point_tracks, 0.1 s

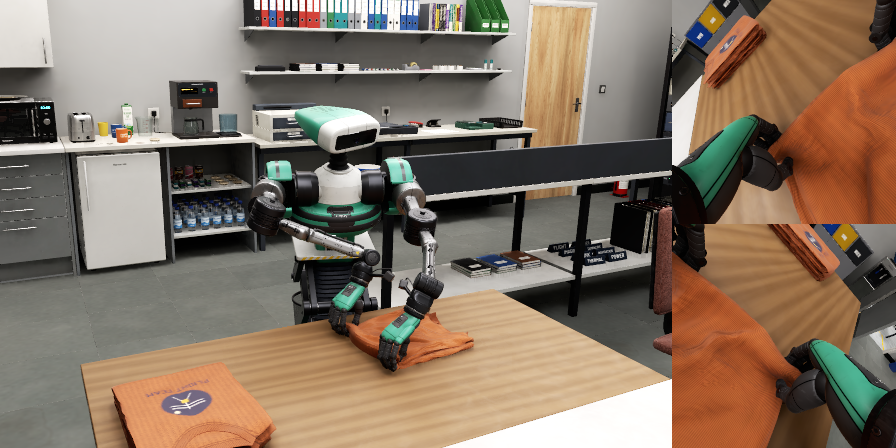R 44 314 1914, 7 94 32, -76 26 -60, 10, tips 17 43 119, 21 66 124, 4 69 123, -12 73 122, -28 74 109. L 161 365 1725, 10 95 30, 90 -21 37, 13, tips 17 -39 120, 20 -65 124, 4 -70 124, -13 -72 122, -27 -74 109. Base. Camera 819, 1 -97 -26
0: (347.3, 291.9, 1.875)
1: (353.5, 327.0, 1.922)
2: (346.0, 330.6, 1.905)
3: (0.017, 0.043, 0.119)
4: (0.021, 0.066, 0.124)
5: (0.004, 0.069, 0.123)
6: (-0.012, 0.073, 0.122)
7: (-0.028, 0.074, 0.109)
10: (391.9, 319.1, 1.689)
11: (400.6, 357.8, 1.731)
12: (389.8, 361.5, 1.719)
13: (0.017, -0.039, 0.120)
14: (0.020, -0.065, 0.124)
15: (0.004, -0.070, 0.124)
16: (-0.013, -0.072, 0.122)
17: (-0.027, -0.074, 0.109)
base: (0.000, 0.000, 0.000)

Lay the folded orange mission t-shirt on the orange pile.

0: (348.0, 292.3, 1.876)
1: (352.9, 327.9, 1.921)
2: (347.8, 330.3, 1.909)
3: (0.017, 0.041, 0.121)
4: (0.021, 0.061, 0.124)
5: (0.004, 0.065, 0.124)
6: (-0.012, 0.065, 0.122)
7: (-0.028, 0.066, 0.109)
10: (392.9, 319.8, 1.690)
11: (401.2, 358.6, 1.732)
12: (391.1, 362.0, 1.721)
13: (0.016, -0.037, 0.122)
14: (0.020, -0.062, 0.124)
15: (0.004, -0.067, 0.124)
16: (-0.013, -0.065, 0.122)
17: (-0.027, -0.066, 0.109)
